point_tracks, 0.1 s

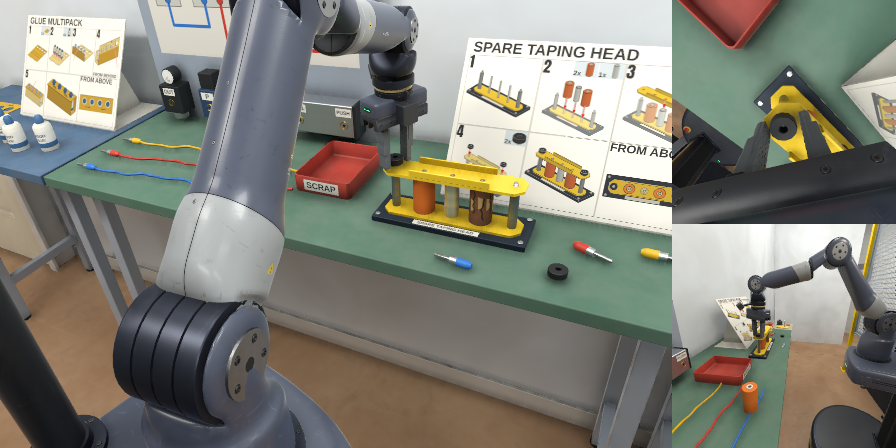R 107 -120 967, 9 83 55, 83 -37 42, 36. Camera 565, -9 -83 -56
0: (392.6, 92.0, 0.901)
1: (382.2, 161.4, 0.955)
2: (406.7, 151.4, 0.979)

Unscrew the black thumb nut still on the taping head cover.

0: (392.2, 92.1, 0.901)
1: (378.9, 158.4, 0.966)
2: (409.8, 154.2, 0.969)
